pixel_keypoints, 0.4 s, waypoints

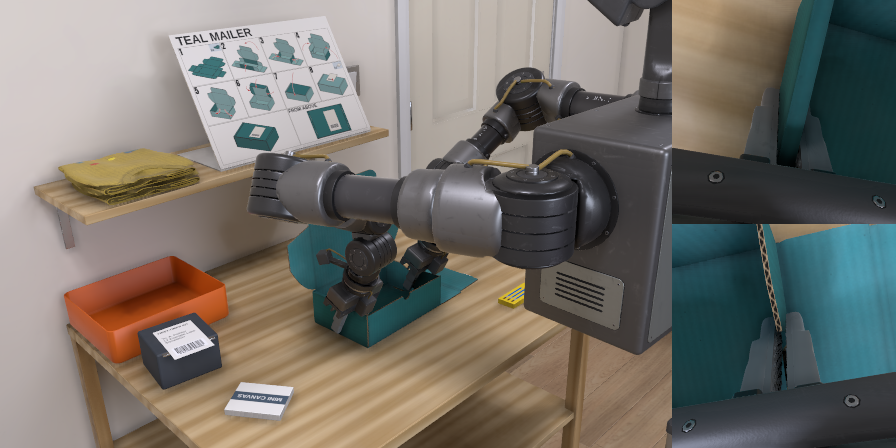R 168 131 1494, -29 71 65, 70 -31 65, 6. L 9 204 1356, -26 73 63, 70 -30 64, 10. Camera 714, -6 -93 -37

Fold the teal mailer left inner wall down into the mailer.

R588531490561593484575582494 L520590501506645499499651504
